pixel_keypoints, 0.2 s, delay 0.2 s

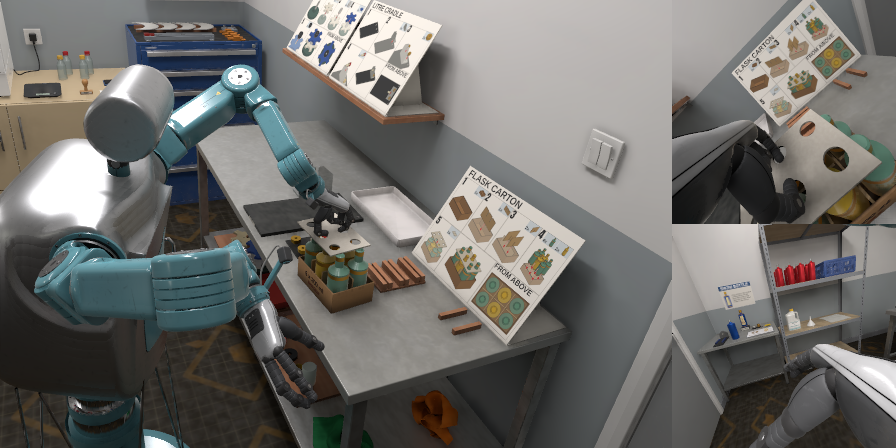R -37 234 902, 73 63 26, -11 48 -87, 96, tips 15 -12 123, 21 106 124, 4 106 125. L -8 28 1422, -8 87 49, -86 19 -47, 16, tips 17 -25 107, 17 -67 108, 6 -44 63. Base. Camera 872, 8 -87 -49

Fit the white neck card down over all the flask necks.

R419650500 L499453501489518499503514502t500501500i500499500m500501500 B500500500
